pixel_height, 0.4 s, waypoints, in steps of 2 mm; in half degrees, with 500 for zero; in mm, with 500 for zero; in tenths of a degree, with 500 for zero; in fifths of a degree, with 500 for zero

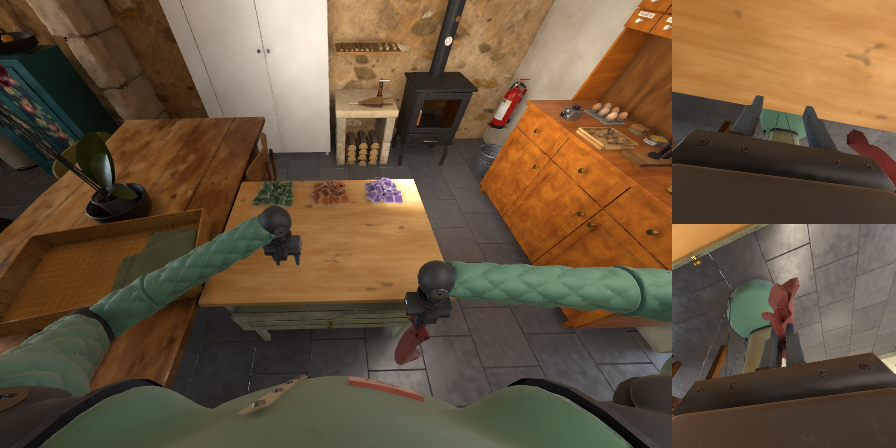R 248 706 211, 5 98 -17, 100 -6 -8, 8. L -165 687 405, 0 100 0, 100 0 1, 56. Base. Head 0 50. Camera 1609, 0 77 64, 100 0 0

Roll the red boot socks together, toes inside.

R420322449500465506497 L287260461500500501500 B500500500
